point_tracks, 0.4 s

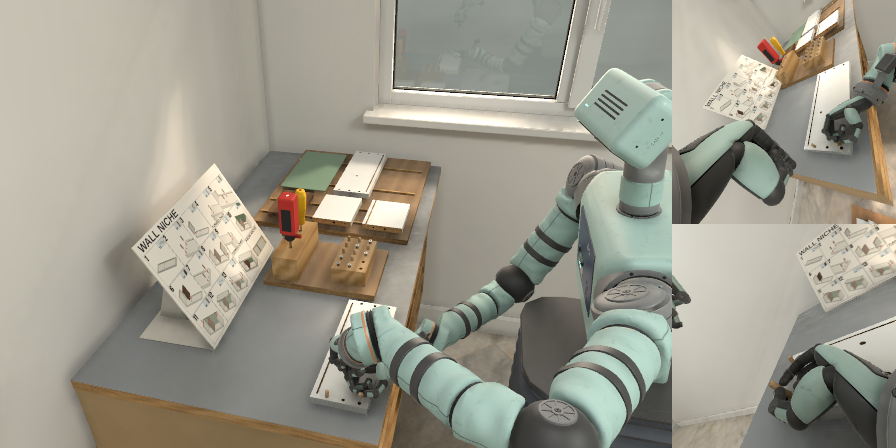R 48 344 1108, -35 67 -66, -93 -14 35, 0, tips 15 30 91, 16 46 91, 5 37 57. L 19 266 974, 2 85 52, 54 43 -72, 0, tips 18 -37 68, 14 -41 105, 5 -36 62. Base. Camera 912, -2 -85 -52
0: (377.3, 346.6, 1.187)
1: (364.0, 396.9, 1.105)
2: (354.5, 394.3, 1.112)
3: (0.015, 0.030, 0.091)
4: (0.016, 0.046, 0.091)
5: (0.005, 0.037, 0.057)
10: (345.3, 322.6, 0.911)
11: (349.2, 378.2, 0.966)
12: (342.8, 371.0, 0.981)
13: (0.018, -0.037, 0.068)
14: (0.014, -0.041, 0.105)
15: (0.005, -0.036, 0.062)
base: (0.000, 0.000, 0.000)

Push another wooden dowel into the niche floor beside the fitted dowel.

3: (0.015, 0.032, 0.090)
4: (0.017, 0.043, 0.089)
5: (0.005, 0.037, 0.056)
10: (350.3, 337.0, 0.956)
11: (352.7, 389.7, 1.011)
12: (348.8, 381.8, 1.027)
13: (0.018, -0.038, 0.068)
14: (0.015, -0.041, 0.105)
15: (0.005, -0.036, 0.063)
